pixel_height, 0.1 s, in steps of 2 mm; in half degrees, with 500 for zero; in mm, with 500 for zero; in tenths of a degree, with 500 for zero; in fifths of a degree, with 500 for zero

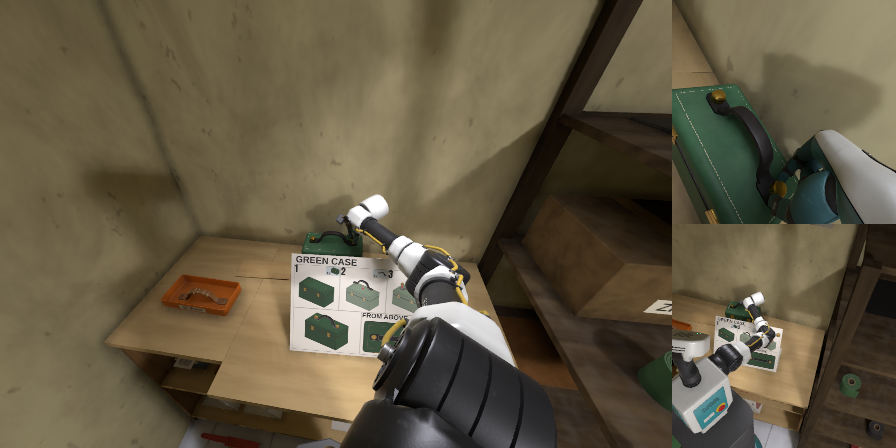R 63 616 730, 0 100 0, -35 0 94, 6, tips 15 32 124, 15 61 126, 7 44 65, -10 42 57, -22 41 52. Base. Head -54 37. Camera 1568, 0 60 80, 100 0 0

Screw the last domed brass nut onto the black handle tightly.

R352238475500516500494t501506498i501492498m500500500r500499501l501499501 B500500500
